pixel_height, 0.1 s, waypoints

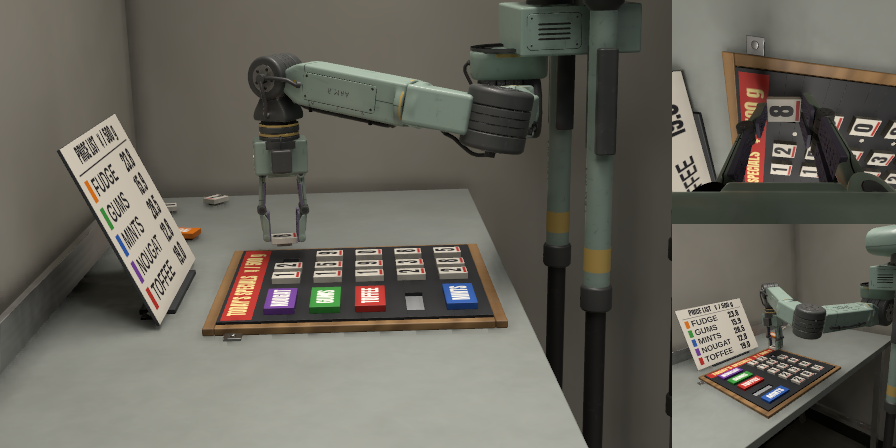R -100 425 1752, 0 100 0, 100 0 10, 41. Base. Camera 485, -1 23 97, 100 4 0

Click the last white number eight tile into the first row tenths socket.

R289238049499512499492 B500500500
